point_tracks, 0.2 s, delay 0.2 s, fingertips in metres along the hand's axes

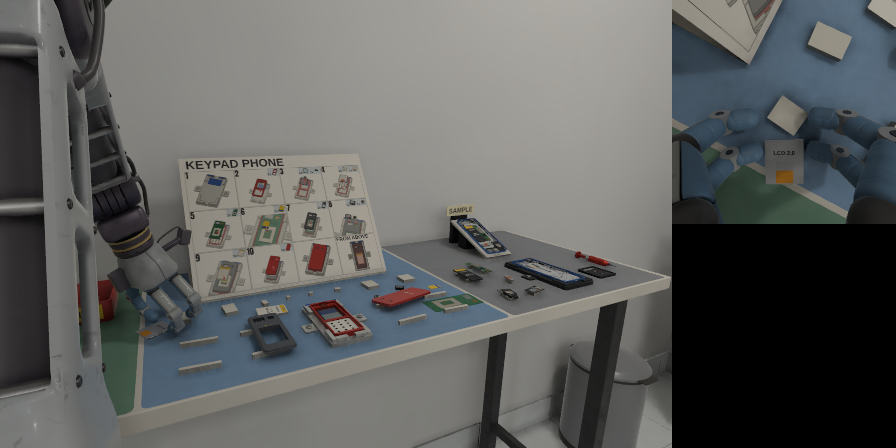R -278 164 687, 20 85 48, 81 13 -57, 42, tips 18 -29 131, 18 29 130, -18 29 131, -18 -29 130. Base. Camera 323, 0 -97 -23
0: (143.0, 262.4, 0.629)
1: (163.1, 313.8, 0.704)
2: (184.0, 323.4, 0.669)
3 thumb: (0.018, -0.029, 0.131)
4 index: (0.018, 0.029, 0.130)
5 middle: (-0.018, 0.029, 0.131)
6 ring: (-0.018, -0.029, 0.130)
base: (0.000, 0.000, 0.000)

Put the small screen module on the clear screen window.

0: (143.0, 262.5, 0.629)
1: (164.7, 314.6, 0.701)
2: (182.3, 322.7, 0.672)
3 thumb: (0.018, -0.024, 0.131)
4 index: (0.018, 0.024, 0.130)
5 middle: (-0.018, 0.024, 0.131)
6 ring: (-0.018, -0.024, 0.130)
